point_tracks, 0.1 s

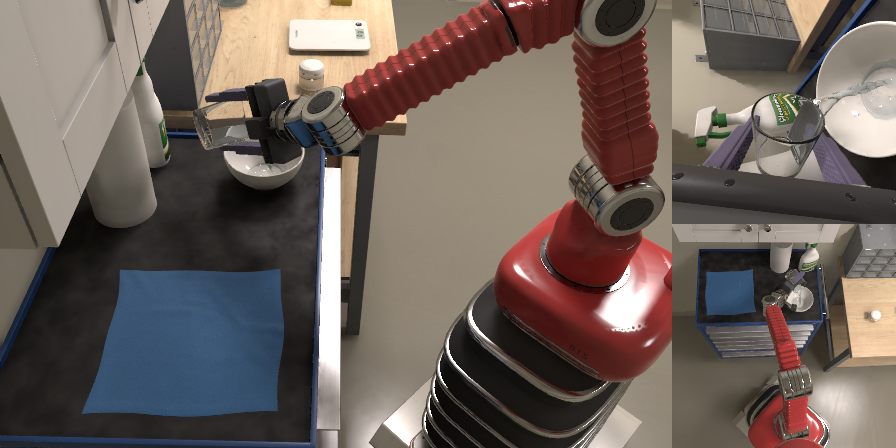R -202 -180 1111, -73 -11 68, 21 91 37, 77. Camera 787, 3 -72 -69
0: (265.0, 120.7, 1.030)
1: (212.8, 94.1, 1.093)
2: (228.0, 147.1, 1.129)

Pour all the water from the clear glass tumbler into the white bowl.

0: (267.4, 119.3, 1.033)
1: (218.5, 94.9, 1.102)
2: (227.4, 143.9, 1.127)
